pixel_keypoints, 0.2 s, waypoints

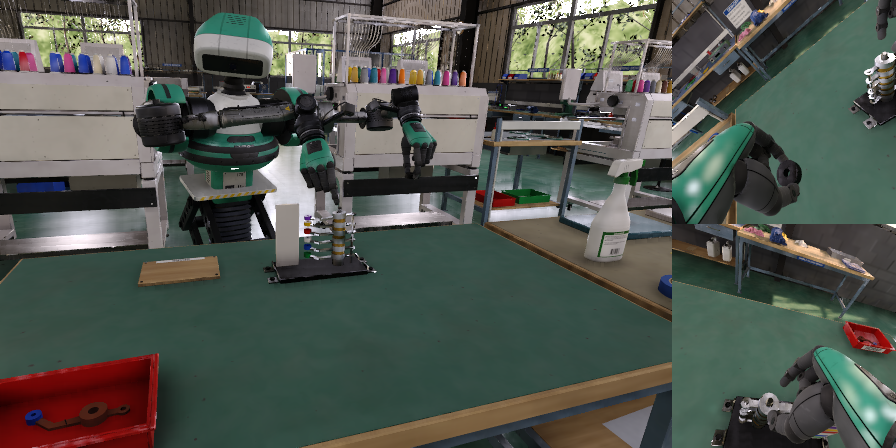R -1 -64 983, 29 90 31, 1 32 -95, 21, tips 15 22 124, 15 71 126, 7 45 64, -10 42 57, -22 41 52. L 205 -138 1159, -4 95 32, -34 -31 89, 15, tips 15 -26 124, 15 -68 125, 7 -45 63, -10 -43 56, -22 -42 51. Base. Camera 428, 3 -95 -31

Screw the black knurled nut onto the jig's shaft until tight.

R463374487480446491480454484t500496500i500505500m500500506r500499505l501498505 L569356474562424469566426481t502485496i502512497m500500500r500500500l500500500 B500500500
